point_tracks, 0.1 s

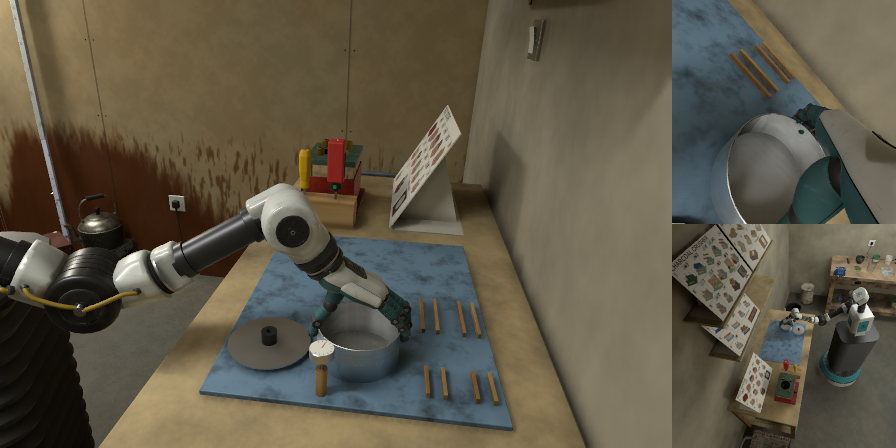R 34 167 740, -3 92 40, 99 -3 14, 96, tips 16 -22 117, 21 120 114, 4 117 119, -12 114 118, -28 111 97. Base. Camera 505, 3 -92 -40
0: (360.5, 261.7, 0.692)
1: (319.9, 331.6, 0.732)
2: (392.6, 327.0, 0.749)
3: (0.016, -0.022, 0.117)
4: (0.021, 0.120, 0.114)
5: (0.004, 0.117, 0.119)
6: (-0.012, 0.114, 0.118)
7: (-0.028, 0.111, 0.097)
base: (0.000, 0.000, 0.000)

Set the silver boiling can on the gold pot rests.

0: (360.6, 260.2, 0.691)
1: (319.7, 330.1, 0.731)
2: (392.6, 325.7, 0.748)
3: (0.015, -0.008, 0.122)
4: (0.020, 0.112, 0.118)
5: (0.004, 0.108, 0.122)
6: (-0.012, 0.111, 0.118)
7: (-0.028, 0.110, 0.098)
